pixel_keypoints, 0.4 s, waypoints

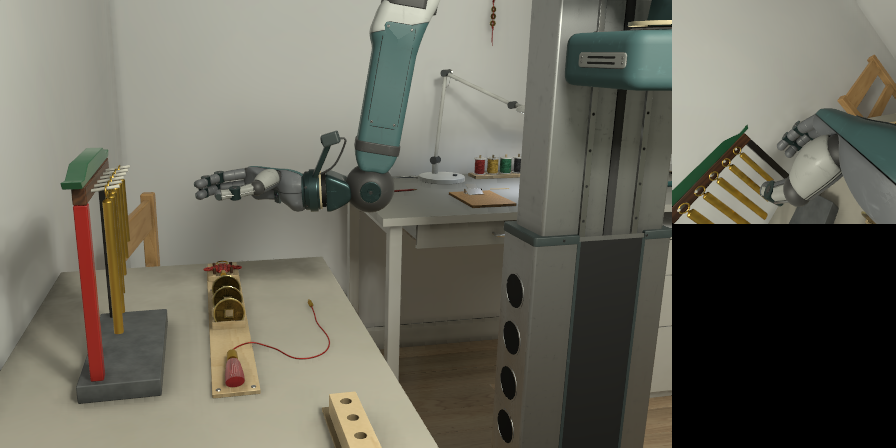R -182 -49 993, -80 21 -57, -60 -20 77, 47, tips 15 16 124, 22 78 126, 4 78 126. Base. Camera 1217, 0 -97 -25

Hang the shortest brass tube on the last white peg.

done
